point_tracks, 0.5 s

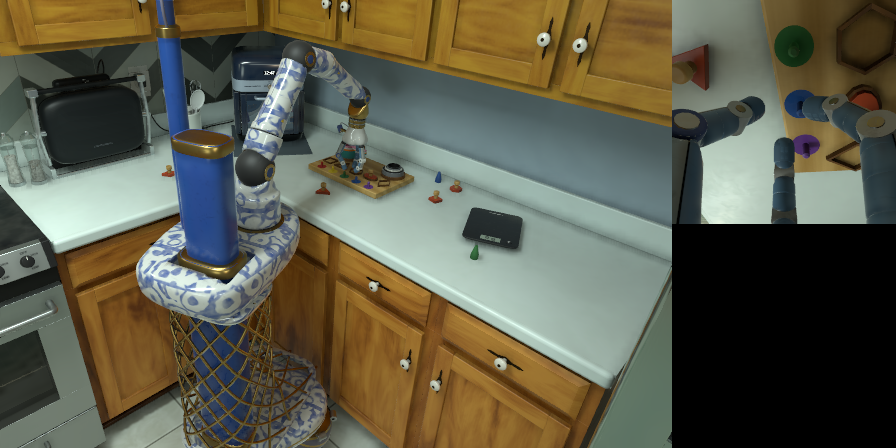R 57 -208 1795, -10 88 46, 99 3 15, 34, tips 0 -25 147, 22 12 147, -22 13 147. Base. Camera 795, 4 -87 -50
0: (354.6, 133.4, 1.740)
1: (343.5, 165.1, 1.791)
2: (358.2, 165.8, 1.799)
3: (0.000, -0.025, 0.147)
4: (0.022, 0.012, 0.147)
5: (-0.022, 0.013, 0.147)
base: (0.000, 0.000, 0.000)

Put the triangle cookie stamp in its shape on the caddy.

0: (326.9, 140.6, 1.701)
1: (317.8, 172.2, 1.761)
2: (333.1, 173.4, 1.759)
4: (0.022, 0.013, 0.147)
